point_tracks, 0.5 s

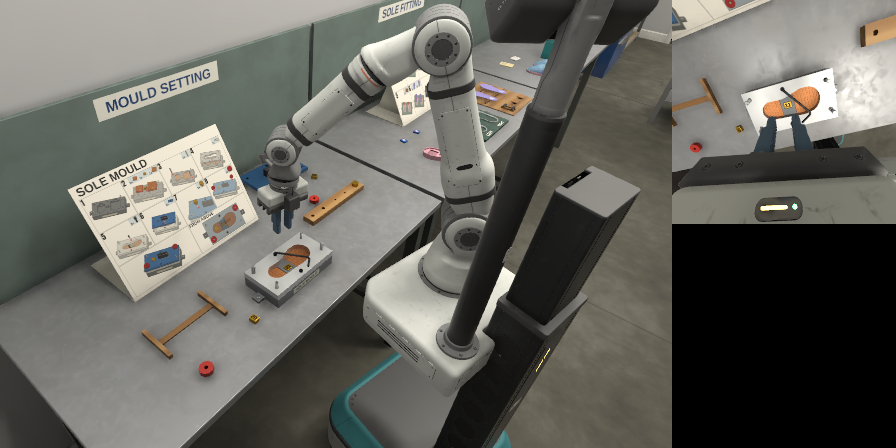R -130 3 1104, -10 75 65, 75 -37 54, 22. Base. Camera 885, 6 -76 -64
0: (282.4, 184.4, 1.026)
1: (274.2, 227.7, 1.092)
2: (288.2, 221.3, 1.115)
base: (0.000, 0.000, 0.000)

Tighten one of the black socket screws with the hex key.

0: (283.9, 191.5, 1.038)
1: (274.1, 233.1, 1.106)
2: (287.9, 226.9, 1.129)
